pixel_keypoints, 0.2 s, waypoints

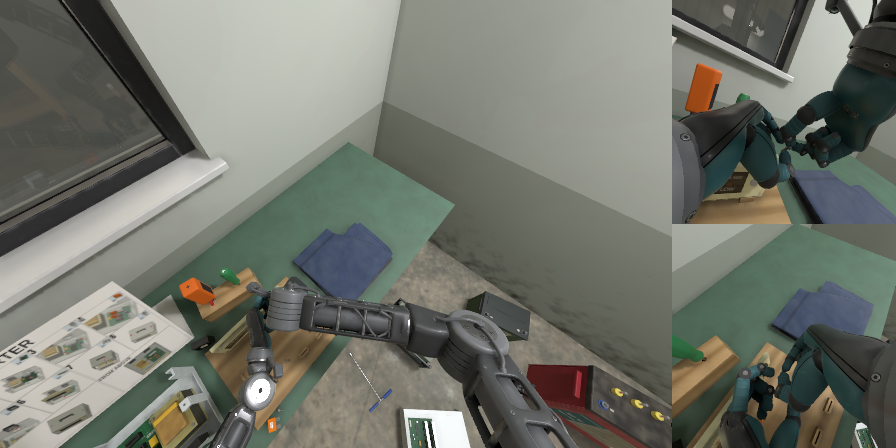R -161 220 653, -50 57 65, 44 -48 76, 0, tips 18 36 106, 19 54 108, 7 45 63, -10 42 56. L -167 218 660, 44 -47 76, 73 69 1, 6, tips 18 -32 106, 18 -62 108, 7 -44 72, -10 -41 64. Base. Head 11 59. Camera 828, 0 -52 -86

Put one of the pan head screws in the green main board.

R460586500t501506497i501495497m500500500r500500500 L413660500447615500439603500t500500500i500500500m500500502r500500501 B500500500 E500500
